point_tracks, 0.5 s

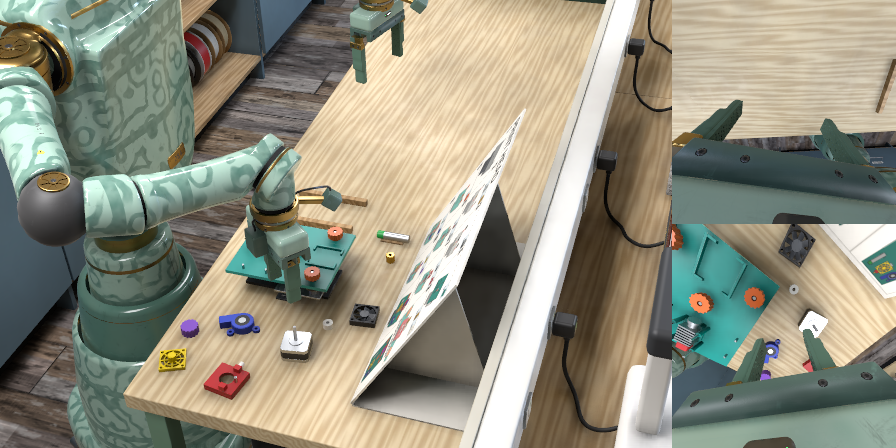R -78 88 1462, 6 79 61, 50 51 -71, 52. L 83 -307 1863, 7 79 61, -60 52 -61, 110. Base. Camera 1055, -6 -79 -61
0: (274.9, 217.9, 1.389)
1: (272.0, 268.6, 1.488)
2: (294.1, 294.9, 1.437)
10: (375.7, 3.5, 1.789)
11: (358.7, 76.6, 1.823)
12: (397.7, 47.7, 1.902)
base: (0.000, 0.000, 0.000)

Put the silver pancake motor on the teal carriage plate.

0: (283.2, 249.0, 1.367)
1: (294.3, 293.9, 1.471)
2: (288.1, 330.3, 1.410)
10: (375.7, 3.5, 1.789)
11: (358.6, 76.6, 1.823)
12: (397.7, 47.7, 1.902)
